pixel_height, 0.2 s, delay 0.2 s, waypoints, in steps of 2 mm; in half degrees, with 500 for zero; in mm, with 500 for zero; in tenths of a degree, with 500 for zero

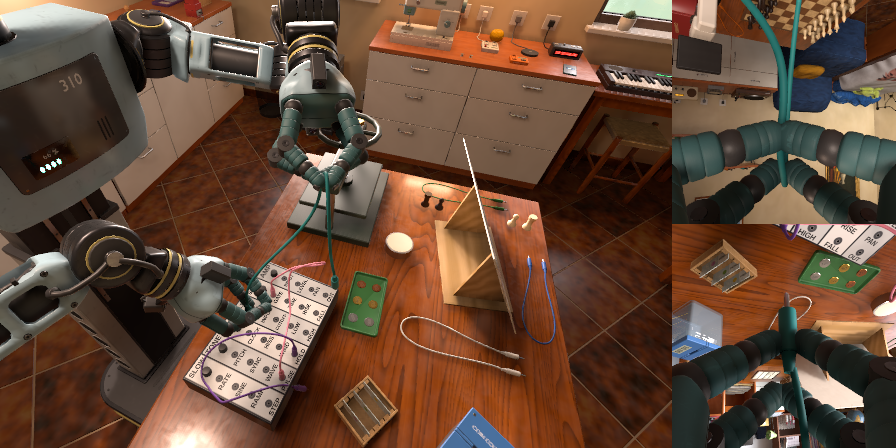R -98 471 270, 62 77 16, -14 -10 99, 4, tips 18 -7 130, 19 13 130, -19 3 130, -19 -6 130. L 0 237 286, 12 50 -86, 99 0 13, 0, tips 19 4 110, 19 -7 110, -19 -7 129, -19 7 129. Base. Camera 1520, 4 72 69, 100 -5 0

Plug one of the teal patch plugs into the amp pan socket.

R254307525500500500496t500524485i500461472m500464470r500537471 L323184641500500500500t500485487i500522477m500504499r500496498 B469489566
